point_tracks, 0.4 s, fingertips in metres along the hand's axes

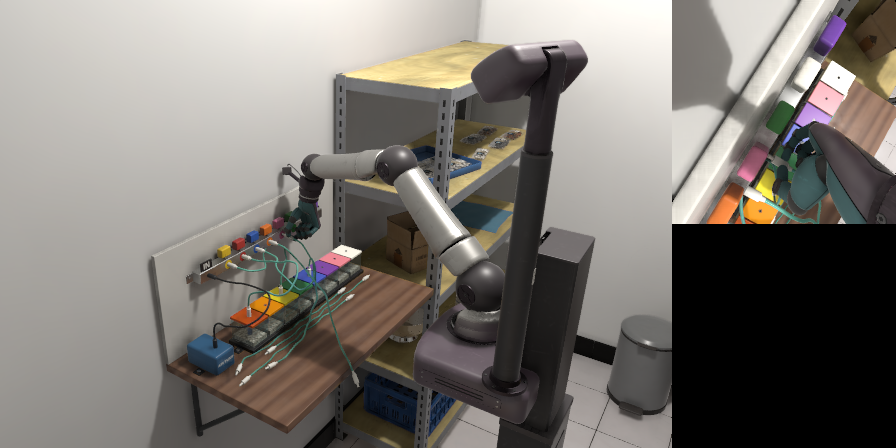R -140 48 1813, -53 83 -16, 38 40 83, 0, tips 18 35 106, 20 56 108, 6 45 62, -10 43 55, -22 42 50. Base. Camera 1854, 0 -91 -41
0: (309.9, 205.8, 1.832)
1: (286.7, 237.7, 1.805)
2: (289.7, 240.3, 1.822)
3 thumb: (0.018, 0.035, 0.106)
4 index: (0.020, 0.056, 0.108)
5 middle: (0.006, 0.045, 0.062)
6 ring: (-0.010, 0.043, 0.055)
7 little: (-0.022, 0.042, 0.050)
base: (0.000, 0.000, 0.000)

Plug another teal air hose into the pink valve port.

0: (307.9, 205.2, 1.836)
1: (284.6, 237.0, 1.809)
2: (287.6, 239.6, 1.825)
3 thumb: (0.022, 0.047, 0.100)
4 index: (0.022, 0.043, 0.100)
5 middle: (0.006, 0.044, 0.063)
6 ring: (-0.010, 0.043, 0.056)
